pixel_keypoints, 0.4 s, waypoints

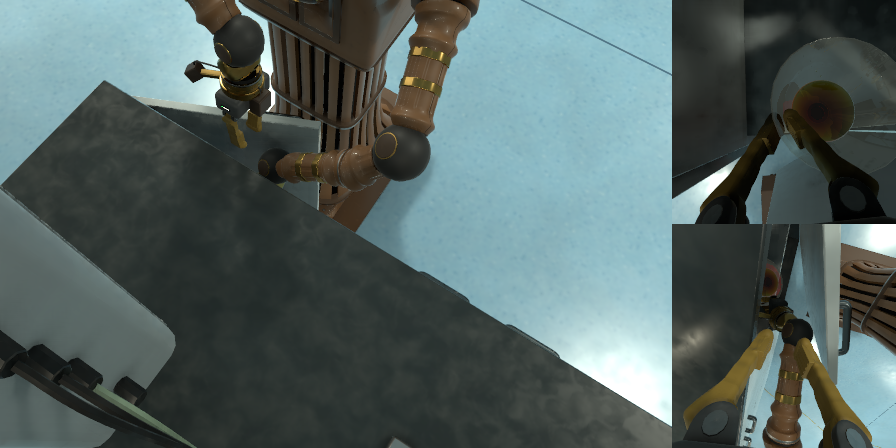R -158 -164 985, -9 47 88, 54 -72 44, 28. L -198 39 1225, -38 74 56, -89 -45 -1, 2. Camera 1271, 4 -37 -93

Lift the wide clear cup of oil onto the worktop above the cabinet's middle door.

R406290500 L447469499424525501430531500
